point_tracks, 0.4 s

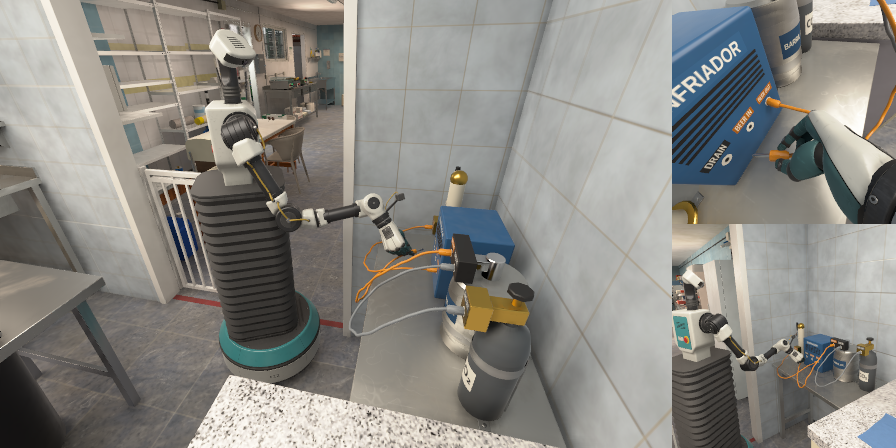R 273 98 1089, 68 54 49, 0 68 -73, 3, tips 10 32 125, 16 57 126, 7 45 63, -10 43 56, -22 42 51. Base. Camera 711, -1 -87 -49
0: (390.5, 232.8, 1.029)
1: (409.4, 247.7, 1.097)
2: (410.6, 252.5, 1.080)
3: (0.010, 0.032, 0.125)
4: (0.016, 0.057, 0.126)
5: (0.007, 0.045, 0.063)
6: (-0.010, 0.043, 0.056)
7: (-0.022, 0.042, 0.051)
base: (0.000, 0.000, 0.000)

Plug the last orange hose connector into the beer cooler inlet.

0: (392.7, 234.4, 1.025)
1: (413.6, 252.0, 1.079)
2: (413.5, 256.2, 1.065)
3: (0.019, 0.070, 0.108)
4: (0.024, 0.021, 0.106)
5: (0.007, 0.045, 0.062)
6: (-0.011, 0.043, 0.056)
